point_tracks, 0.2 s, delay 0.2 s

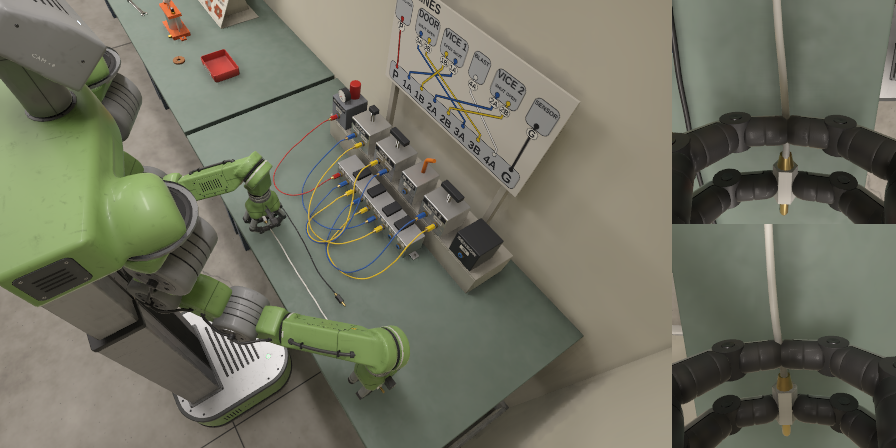R 87 368 946, -1 54 84, 82 -48 32, 0, tips 19 -6 129, 18 4 129, -18 12 129, -18 -11 129. L -207 2 1194, -1 54 84, -87 41 -27, 0, tips 19 6 129, 18 -3 129, -18 -10 129, -18 12 129. Base. Camera 1049, 2 -54 -84
0: (376.2, 364.7, 0.845)
1: (367.9, 379.1, 0.943)
2: (374.5, 374.0, 0.950)
3: (0.019, -0.006, 0.129)
4: (0.018, 0.004, 0.129)
5: (-0.018, 0.012, 0.129)
6: (-0.018, -0.011, 0.129)
10: (260.7, 200.4, 1.093)
11: (263.6, 225.1, 1.191)
12: (269.7, 222.4, 1.197)
13: (0.019, 0.006, 0.129)
14: (0.018, -0.003, 0.129)
15: (-0.018, -0.010, 0.129)
16: (-0.018, 0.012, 0.129)
base: (0.000, 0.000, 0.000)

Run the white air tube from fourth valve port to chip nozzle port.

0: (379.5, 319.5, 0.867)
1: (371.3, 339.0, 0.964)
2: (376.6, 333.0, 0.972)
3: (0.019, 0.011, 0.116)
4: (0.018, -0.022, 0.107)
5: (-0.018, -0.015, 0.109)
6: (-0.018, 0.016, 0.109)
10: (264.5, 181.6, 1.071)
11: (266.6, 207.9, 1.170)
12: (273.2, 206.2, 1.174)
13: (0.019, -0.011, 0.116)
14: (0.018, 0.022, 0.107)
15: (-0.018, 0.015, 0.110)
16: (-0.018, -0.013, 0.110)
